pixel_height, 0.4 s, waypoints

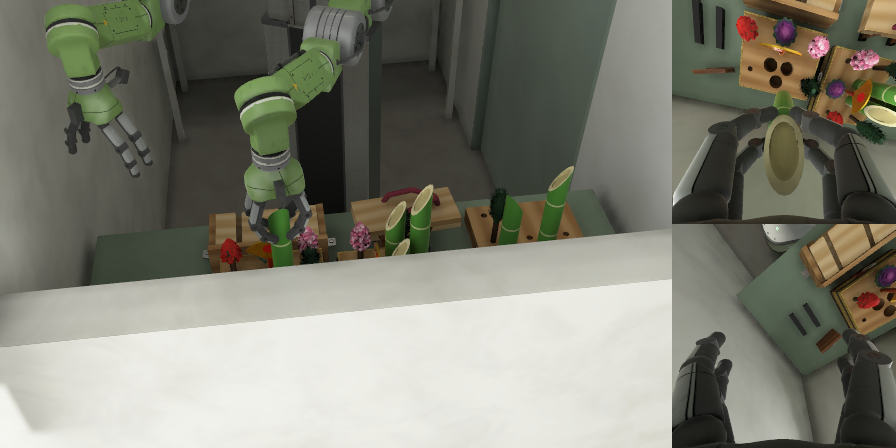R -444 884 1093, 0 100 0, 88 0 -48, 126, tips 18 -74 147, 18 74 147, -18 74 147, -18 -74 147. L -122 910 915, 0 100 0, 95 0 30, 11, tips 19 13 146, 18 -14 146, -18 -14 145, -18 14 145. Base. Camera 1188, -2 70 71, 100 3 0

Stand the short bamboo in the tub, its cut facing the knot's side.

R108152304 L251229223500522500489t499491496i502514494m502513495r502486494 B500500500
